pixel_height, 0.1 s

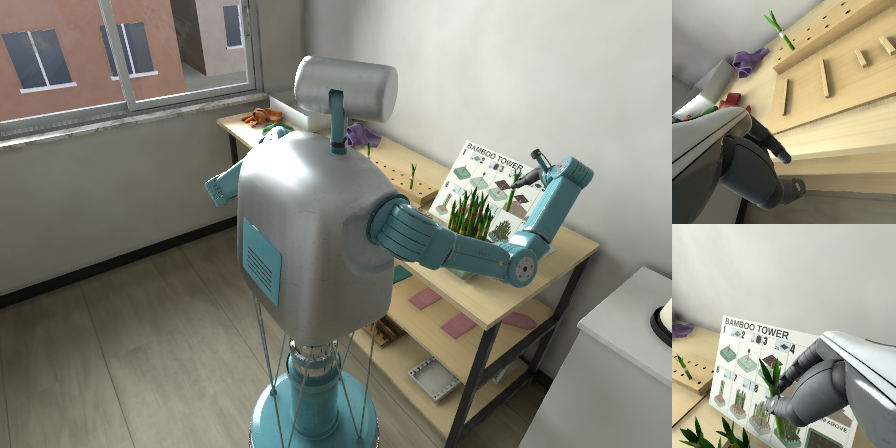R 550 594 1075, -51 72 47, 67 -1 74, 0, tips 16 35 124, 16 56 125, 6 44 63. L -78 821 1417, 0 100 0, -32 0 -95, 12, tips 15 -27 124, 15 -67 125, 6 -43 74. Base. Camera 879, 1 57 82, 100 -2 0

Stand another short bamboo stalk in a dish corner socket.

R513187275501484501499t501509497i502491497m500500500 L310187058500500500501t500500500i500501500m500500500 B500500500
